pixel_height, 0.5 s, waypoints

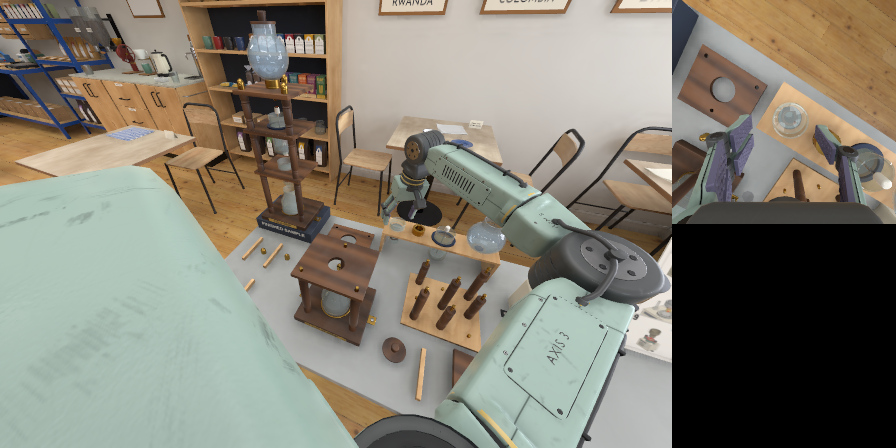R 200 461 554, -3 99 16, 99 1 17, 78. Base. Head 48 42. Camera 615, 0 67 75, 100 0 0

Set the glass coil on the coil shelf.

R398214147502505499500 B500500500 E499500
